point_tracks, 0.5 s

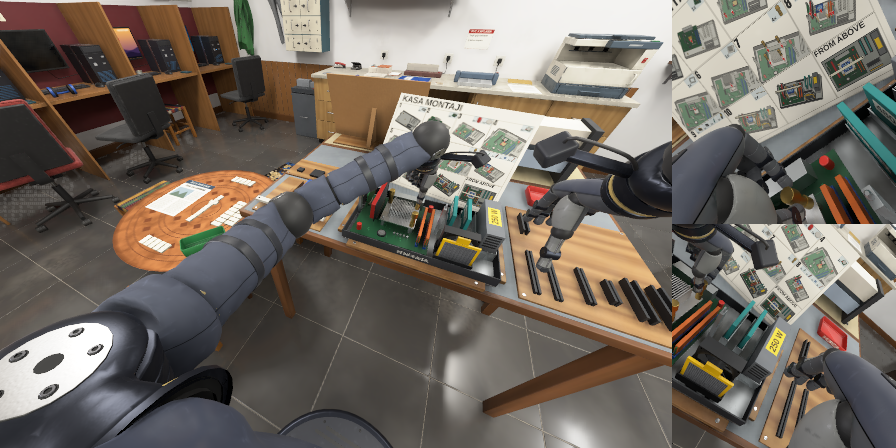R 332 23 368, 0 73 68, 44 -61 66, 96, tips 15 -12 123, 21 106 124, 4 106 125, -13 107 122, -28 104 102. L 240 -79 634, 0 73 68, -42 62 -67, 8, tips 17 -30 124, 15 -61 126, 6 -45 69, -10 -41 63, -21 -41 57. Base. Camera 1262, 0 -73 -68
0: (595.0, 172.0, 0.286)
1: (543.7, 262.6, 0.330)
2: (532.4, 216.1, 0.406)
3: (0.015, -0.012, 0.123)
4: (0.021, 0.106, 0.124)
5: (0.004, 0.106, 0.125)
6: (-0.013, 0.107, 0.122)
7: (-0.028, 0.104, 0.102)
10: (432.1, 155.2, 0.552)
11: (418.8, 197.7, 0.625)
12: (420.5, 192.4, 0.643)
13: (0.017, -0.030, 0.124)
14: (0.015, -0.061, 0.126)
15: (0.006, -0.045, 0.069)
16: (-0.010, -0.041, 0.063)
17: (-0.021, -0.041, 0.057)
base: (0.000, 0.000, 0.000)

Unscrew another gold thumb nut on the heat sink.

10: (432.1, 155.1, 0.552)
11: (419.1, 196.9, 0.627)
12: (420.3, 193.1, 0.640)
13: (0.004, -0.038, 0.123)
14: (0.027, -0.055, 0.125)
15: (0.006, -0.044, 0.068)
17: (-0.021, -0.041, 0.056)
